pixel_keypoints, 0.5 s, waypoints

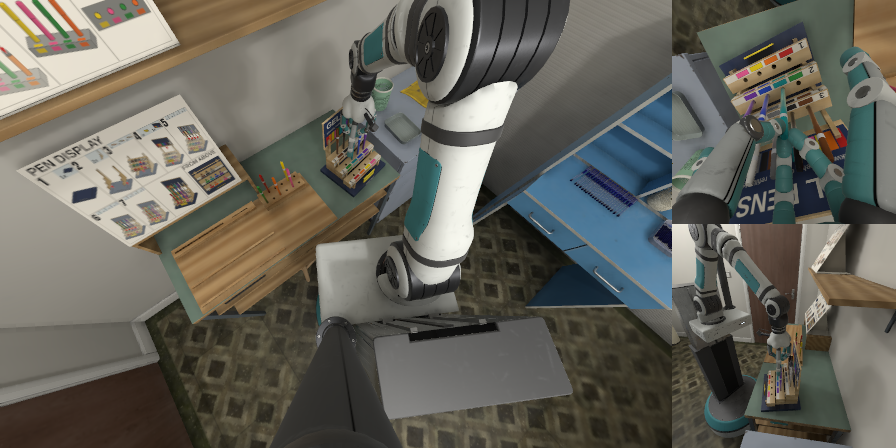R 66 -322 785, -3 33 94, -86 -48 14, 6, tips 0 -10 147, 89 -29 145, 7 9 147, -6 9 147, -89 -29 145. Base. Camera 1706, 0 -36 -93

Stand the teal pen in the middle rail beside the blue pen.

R522321508519365507515362506t500508495i500500500m495495497r505494496l500500500 B500500500
